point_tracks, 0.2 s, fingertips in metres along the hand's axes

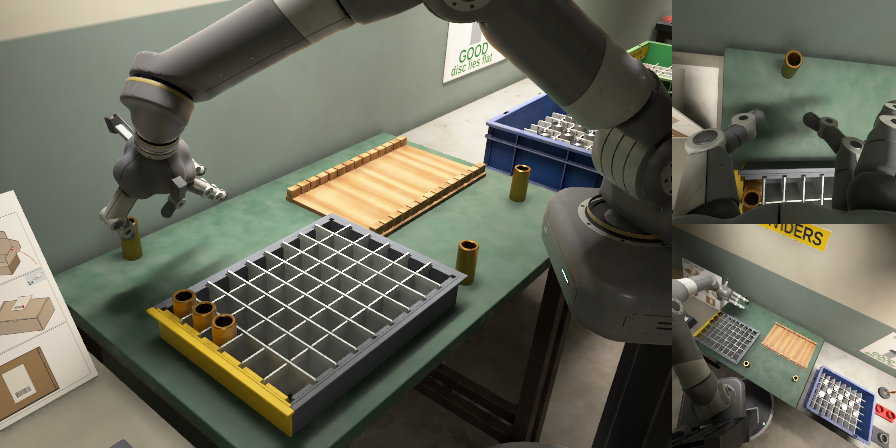R -299 -10 1025, -29 57 77, 67 -45 59, 52, tips 0 -38 175, 30 124 158, 0 37 178, -30 122 159. Base. Camera 1501, 2 -86 -51
0: (152.7, 168.8, 0.932)
1: (128.1, 227.1, 1.003)
2: (166.2, 206.9, 1.046)
3 thumb: (0.000, -0.038, 0.175)
4 index: (0.030, 0.124, 0.158)
5 middle: (0.000, 0.037, 0.178)
6 ring: (-0.030, 0.122, 0.159)
base: (0.000, 0.000, 0.000)

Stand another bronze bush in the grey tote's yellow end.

0: (139.0, 156.4, 0.967)
1: (116.4, 214.1, 1.037)
2: (153.6, 195.2, 1.080)
4 index: (0.030, 0.125, 0.157)
5 middle: (0.000, 0.037, 0.177)
6 ring: (-0.030, 0.126, 0.156)
